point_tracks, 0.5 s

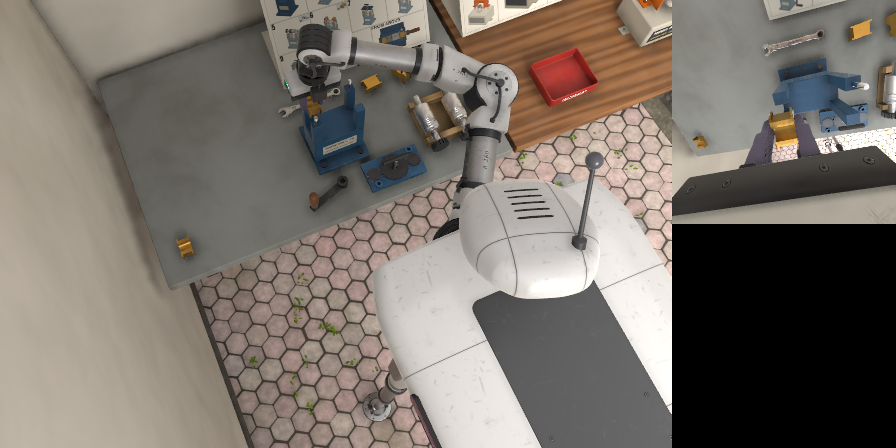R -55 -274 1528, -6 32 95, 92 -35 18, 29. Base. Camera 1587, -1 -34 -94
0: (311.9, 72.4, 1.415)
1: (300.3, 104.3, 1.524)
2: (320.5, 97.3, 1.533)
base: (0.000, 0.000, 0.000)

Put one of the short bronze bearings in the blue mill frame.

0: (311.7, 77.0, 1.436)
1: (306.1, 106.5, 1.547)
2: (314.3, 103.6, 1.551)
